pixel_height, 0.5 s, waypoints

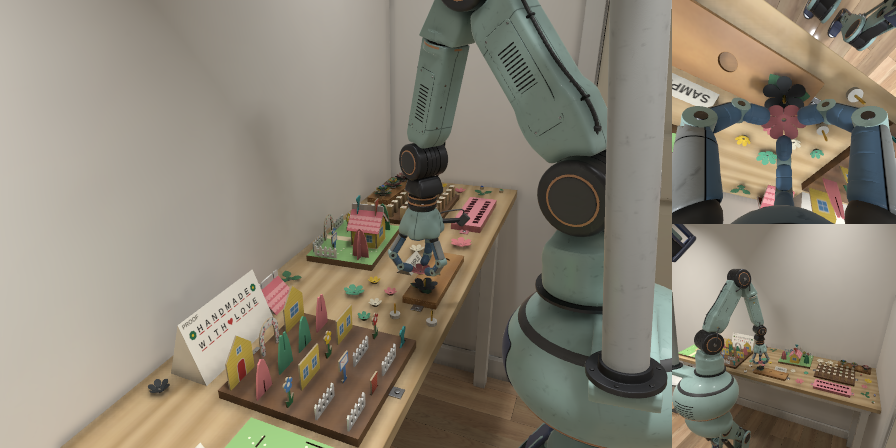R 158 547 1001, -1 100 0, -45 0 -89, 33, tips 0 -25 132, 21 12 133, -21 12 132. Base. Camera 616, -2 39 92, 100 5 0

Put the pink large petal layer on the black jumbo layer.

R424276050500500500485t500502499i497499499m502499499 B500500500
